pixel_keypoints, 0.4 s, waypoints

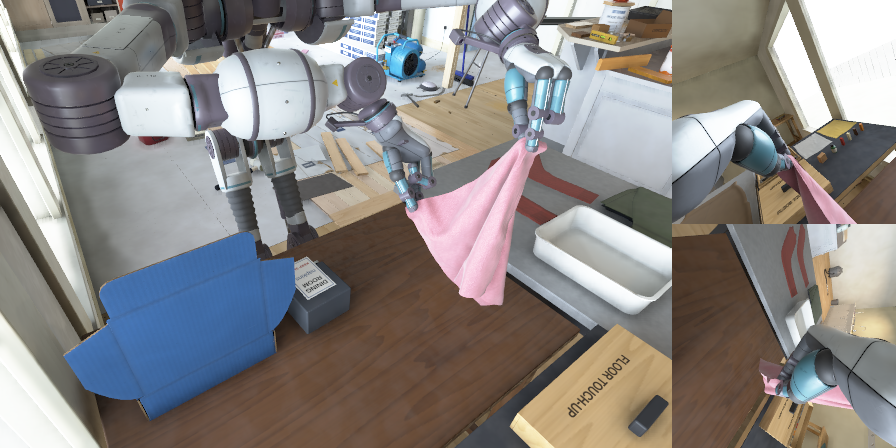R 160 -45 810, 17 98 -6, 81 -11 58, 0, tips 21 46 154, 25 65 155, 9 56 79. L 312 -135 652, -4 99 12, -27 -12 95, 0, tips 21 -50 154, 25 -68 156, 9 -56 78. Base. Camera 736, 3 -79 -61

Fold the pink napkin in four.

R558366480566456494572454496t501512496i502488496m500500500 L702270511685383522694383515t501488496i502513496m500500500 B500500500
